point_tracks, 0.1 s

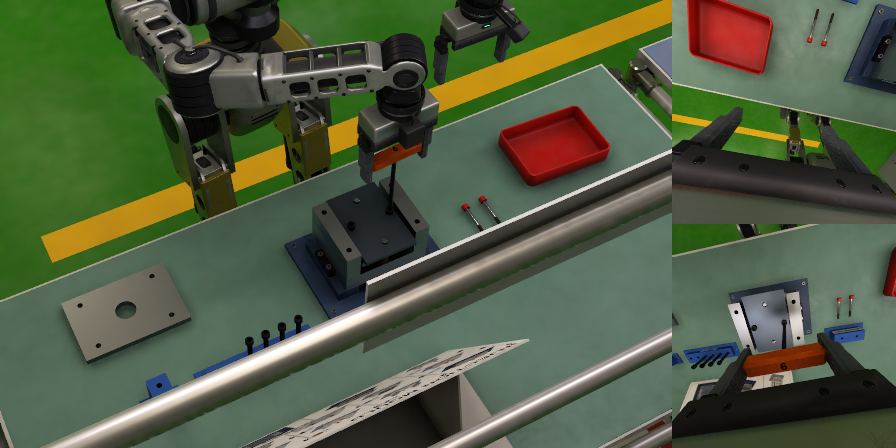R 88 -96 1595, -2 60 80, 86 -40 32, 89. L 226 -269 1768, -2 60 80, -88 36 -29, 110. Base. Camera 2374, 2 -60 -80
0: (398.4, 105.6, 1.499)
1: (362.6, 174.1, 1.577)
2: (422.8, 146.6, 1.613)
10: (478.2, 9.3, 1.673)
11: (436.2, 76.1, 1.749)
12: (501.3, 51.8, 1.787)
base: (0.000, 0.000, 0.000)

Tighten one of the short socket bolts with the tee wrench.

0: (398.4, 106.4, 1.500)
1: (370.9, 178.7, 1.574)
2: (414.5, 143.4, 1.618)
10: (478.2, 9.4, 1.673)
11: (436.1, 76.1, 1.749)
12: (501.3, 51.8, 1.787)
